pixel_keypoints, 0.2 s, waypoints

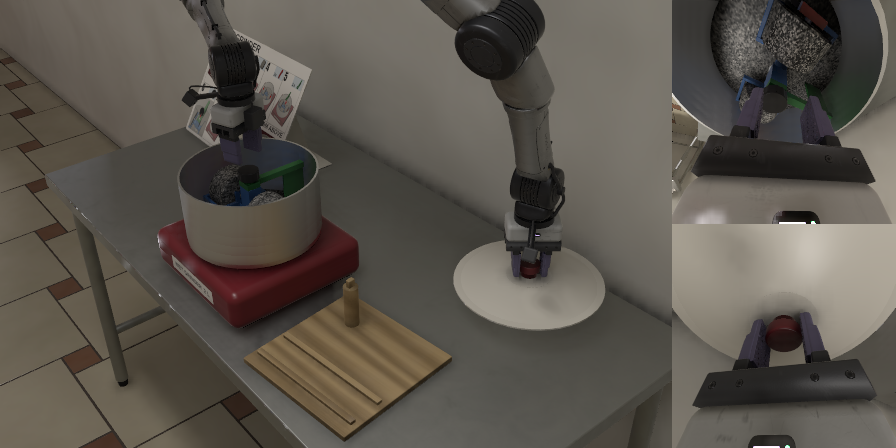R 354 77 1486, 5 84 55, -100 0 9, 39. L -177 -141 1541, 5 84 54, 56 -47 68, 48. Base. Camera 987, -4 -84 -55

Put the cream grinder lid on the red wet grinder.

R679442488680527491669528487 L388286527405362527386383525 B500500500
